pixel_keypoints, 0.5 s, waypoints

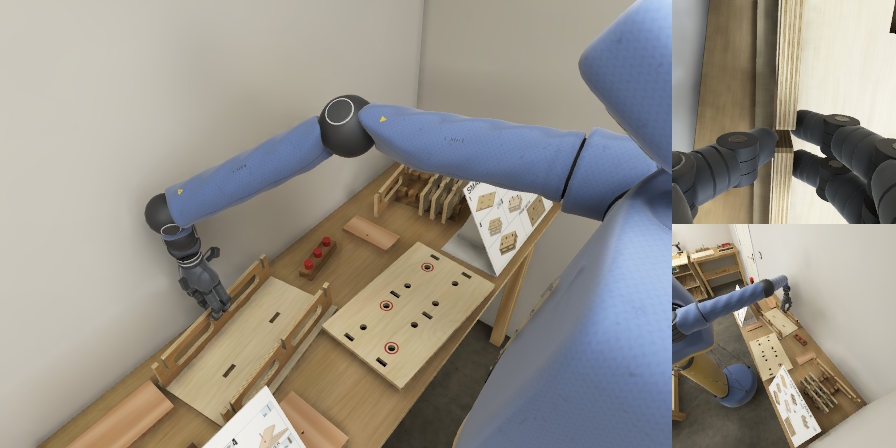R -327 224 1247, 12 76 64, 84 27 -47, 5, tips 0 -15 176, 15 13 178, -15 13 178. Base. Camera 1083, -5 -74 -67

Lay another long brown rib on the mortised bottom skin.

R364582505375627504380630507t500525487i500479490m500480491 B500500500
